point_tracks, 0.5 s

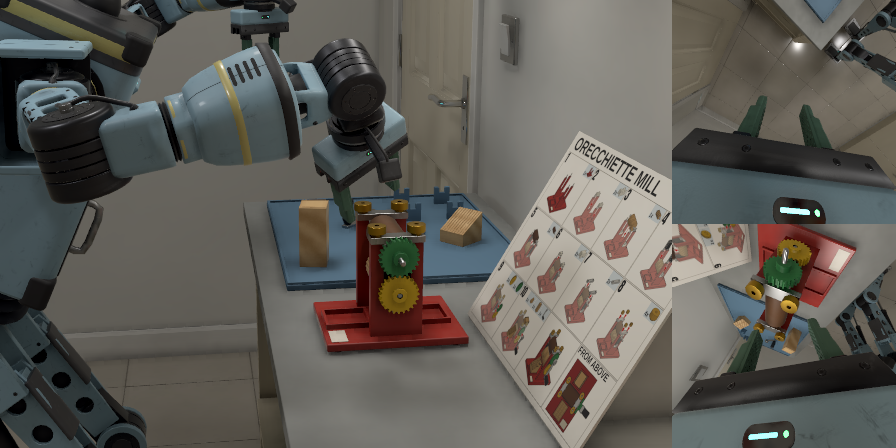R 43 -36 1318, 14 61 78, -77 56 -30, 64. L -154 -320 2109, 1 96 29, -83 17 -53, 47. Base. Camera 543, -1 -96 -28
0: (357.2, 131.6, 1.225)
1: (393.3, 177.1, 1.331)
2: (343.3, 213.3, 1.306)
10: (258.5, 8.3, 2.074)
11: (246.0, 69.1, 2.091)
12: (274.3, 66.3, 2.127)
base: (0.000, 0.000, 0.000)

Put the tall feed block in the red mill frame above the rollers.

0: (309.0, 83.9, 1.362)
1: (332.4, 144.3, 1.462)
2: (301.8, 175.1, 1.405)
10: (258.6, 8.4, 2.074)
11: (246.1, 69.1, 2.091)
12: (274.4, 66.3, 2.127)
